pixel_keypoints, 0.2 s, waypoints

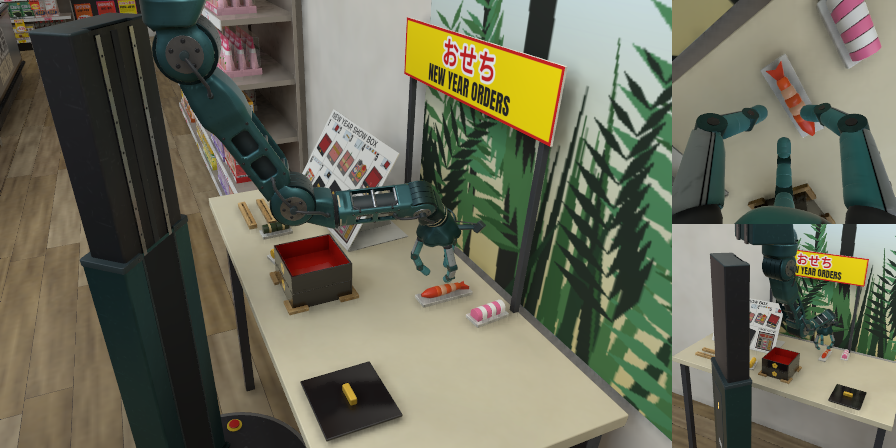R 249 109 1305, 13 84 53, -63 48 -61, 45, tips 0 -31 152, 27 16 153, -27 15 153. Base. Camera 810, -2 -87 -49

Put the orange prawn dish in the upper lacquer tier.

R610508500614562500598583494t500500500i500501500m500501500 B500500500
